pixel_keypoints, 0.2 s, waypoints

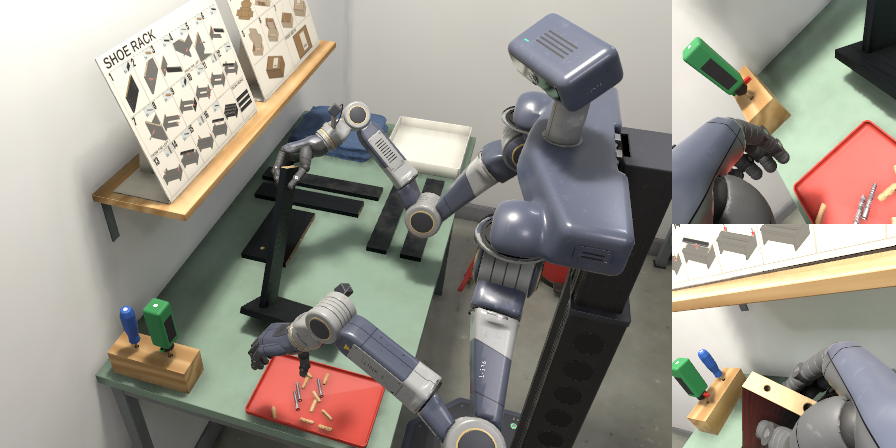R -116 -94 1378, -25 94 -24, -96 -21 20, 9, tips 23 34 124, 20 59 124, 4 58 126, -13 56 123, -27 55 109. L -101 277 1169, 0 78 62, 88 30 -37, 67, tips 15 -6 125, 21 -88 125, 4 -88 125, -13 -87 121, -27 -89 109. Base. Camera 1093, 0 -79 -62

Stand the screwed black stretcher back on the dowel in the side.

R457374479450447485442445484t506547468i500478490m501484493r501494498l500499500 L445645500468719499430692501t500500500i499500500m500499500r500500500l500500500 B500500500
